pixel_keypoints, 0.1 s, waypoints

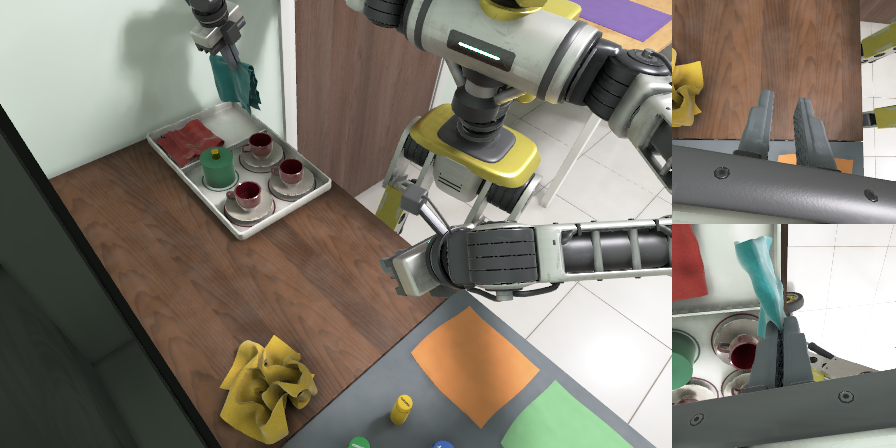R -233 -369 1018, 14 45 88, 54 -78 31, 2. L 86 52 630, -37 10 92, 84 -38 38, 19. Base. Camera 750, 5 -65 -76

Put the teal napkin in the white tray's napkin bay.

R385195541403262538407257535 L608550500570545501548563501 B500500500
